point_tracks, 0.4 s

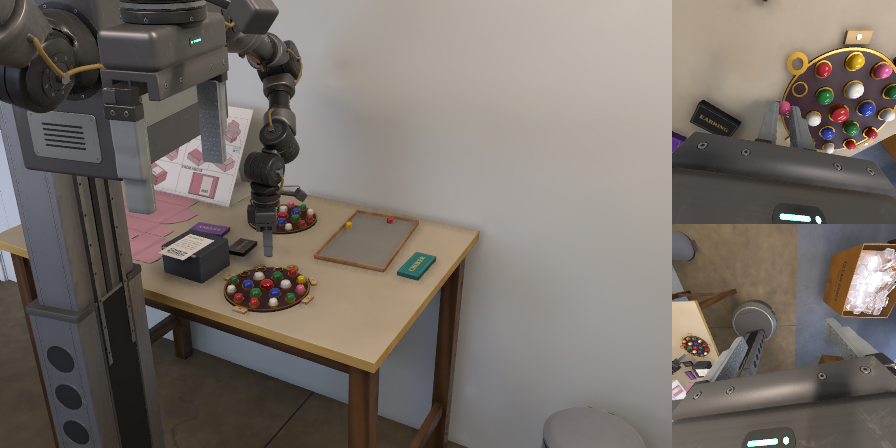R -129 -44 541, 0 91 42, -30 40 -87, 110. L -165 61 1587, 0 91 43, 7 42 -90, 16. Base. Camera 779, 0 -91 -42
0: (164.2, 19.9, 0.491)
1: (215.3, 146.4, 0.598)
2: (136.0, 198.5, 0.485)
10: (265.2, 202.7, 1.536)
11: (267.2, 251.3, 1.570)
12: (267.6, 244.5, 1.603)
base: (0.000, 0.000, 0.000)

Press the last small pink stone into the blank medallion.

0: (164.2, 20.0, 0.491)
1: (215.4, 146.4, 0.598)
2: (136.0, 198.5, 0.485)
10: (241.1, 211.6, 1.504)
11: (243.4, 259.5, 1.546)
12: (244.4, 255.5, 1.564)
